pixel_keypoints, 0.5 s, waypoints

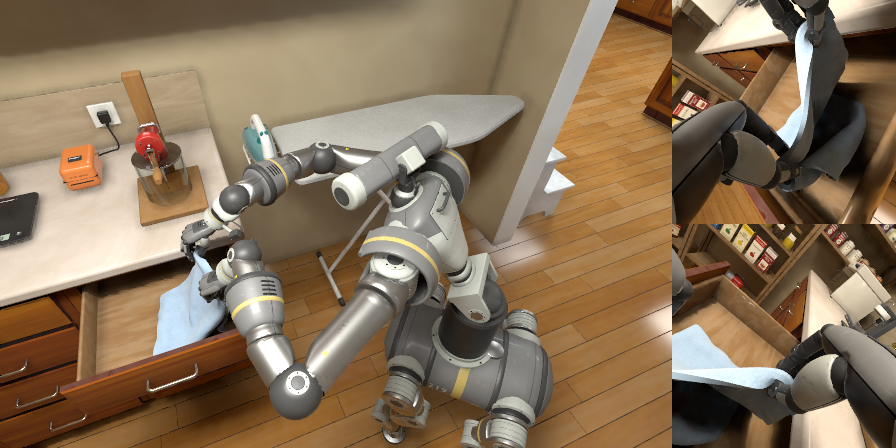R -372 86 1072, -19 74 65, -93 8 -37, 0, tips 15 34 104, 18 47 106, 3 44 104, -10 41 102, -23 42 92. L -297 183 1023, 0 71 71, 100 4 -4, 0, tips 12 -33 105, 14 -45 105, 6 -38 53, -9 -36 47, -18 -35 42. Camera 1768, 0 -71 -71

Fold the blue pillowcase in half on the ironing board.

R353471470363522475355523476t500518491i499488495m500497499l500500500 L361526432378576438369576438t503478490i504520490m500500500r500500500l501501501
